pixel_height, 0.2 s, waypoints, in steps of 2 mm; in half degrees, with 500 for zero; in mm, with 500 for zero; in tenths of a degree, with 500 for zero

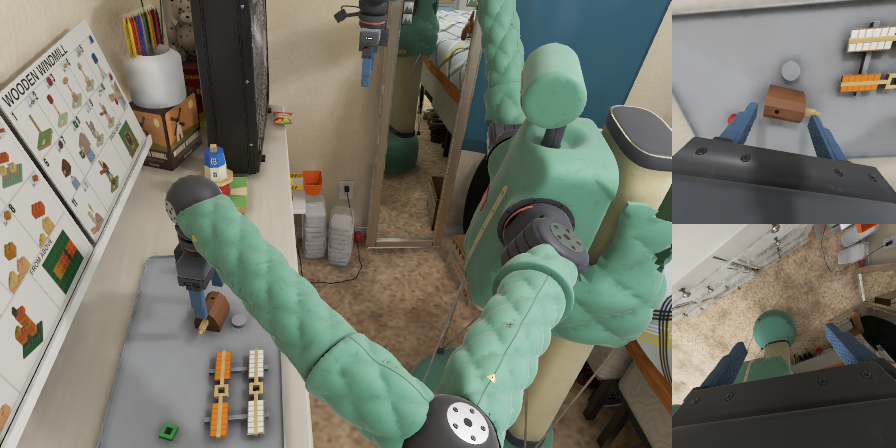R 105 476 1269, 0 100 0, 15 0 99, 110. L -202 667 637, 0 100 0, -17 0 -99, 71. Base. Camera 1714, 3 61 79, 100 -5 0

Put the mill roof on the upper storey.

R367072619 L210300516 B500500500
